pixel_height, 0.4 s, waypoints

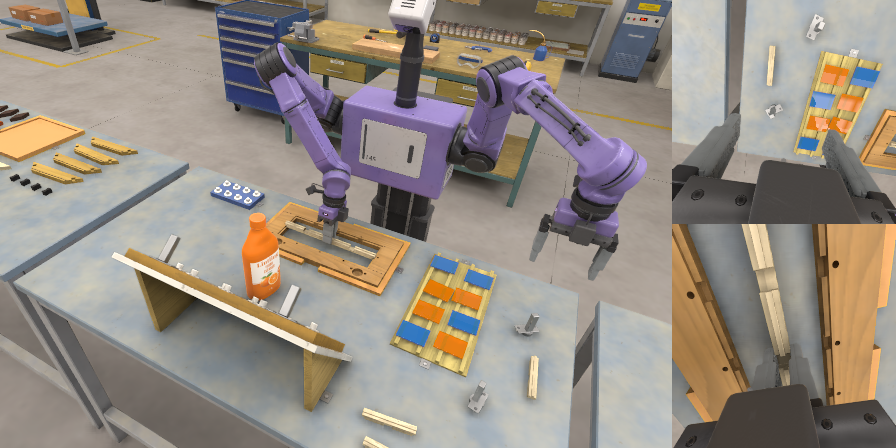R 12 833 1011, -7 99 -9, -46 -11 -88, 16. L 458 535 596, 0 100 0, -89 0 45, 94. Base. Camera 865, 2 61 79, 100 -4 0

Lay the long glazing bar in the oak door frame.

R329238025498500501484 L562261330 B500500500
